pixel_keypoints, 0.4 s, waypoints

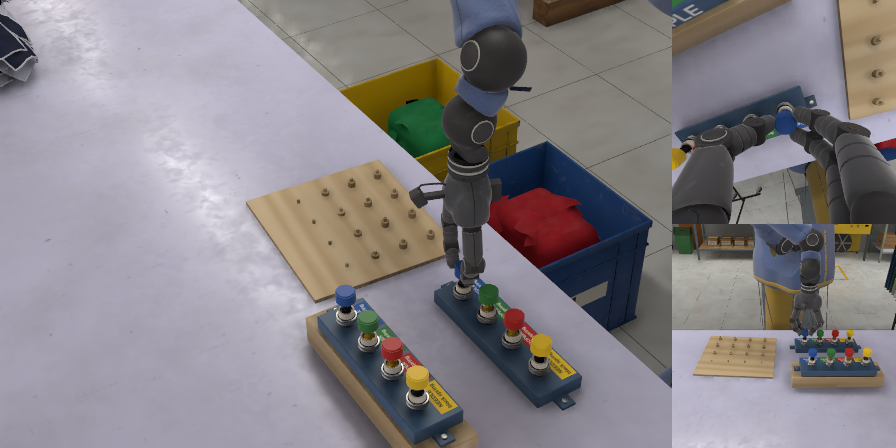R 199 62 1722, 5 78 62, -10 -61 78, 19, tips 0 -22 176, 15 20 178, -15 19 178. Base. Camera 2124, -4 -78 -62

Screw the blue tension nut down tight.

R627467500622566505630553495t500511496i500490497m500491497 B500500500
